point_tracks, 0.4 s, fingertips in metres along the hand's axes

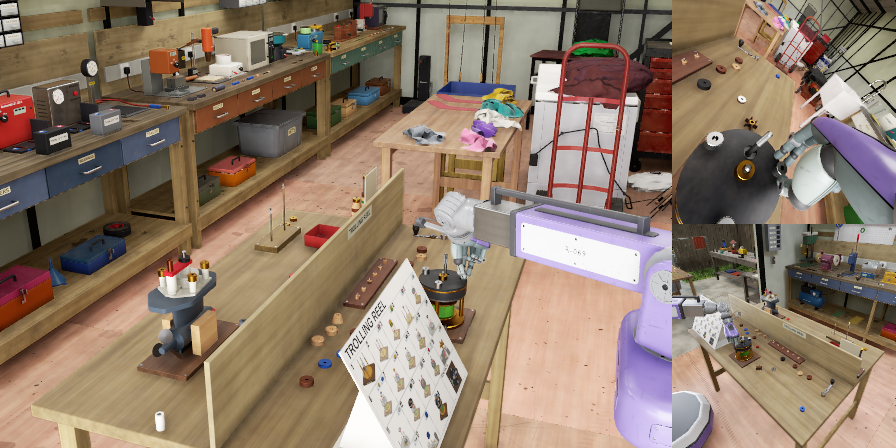R 315 121 1807, 1 94 35, 56 -29 77, 15, tips 6 35 120, 24 65 123, 6 64 122, -8 29 66, -17 31 57. Base. Camera 907, 0 -93 -36
0: (464.4, 226.5, 1.765)
1: (458.6, 274.1, 1.794)
2: (464.7, 269.2, 1.821)
3 thumb: (0.006, 0.035, 0.120)
4 index: (0.024, 0.065, 0.123)
5 middle: (0.006, 0.064, 0.122)
6 ring: (-0.008, 0.029, 0.066)
7 little: (-0.017, 0.031, 0.057)
base: (0.000, 0.000, 0.000)

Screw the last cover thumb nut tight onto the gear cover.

0: (464.8, 226.7, 1.765)
1: (465.9, 275.1, 1.789)
2: (458.1, 268.7, 1.825)
3 thumb: (0.014, 0.030, 0.122)
4 index: (0.024, 0.066, 0.123)
5 middle: (0.006, 0.066, 0.123)
6 ring: (-0.008, 0.031, 0.074)
7 little: (-0.017, 0.032, 0.066)
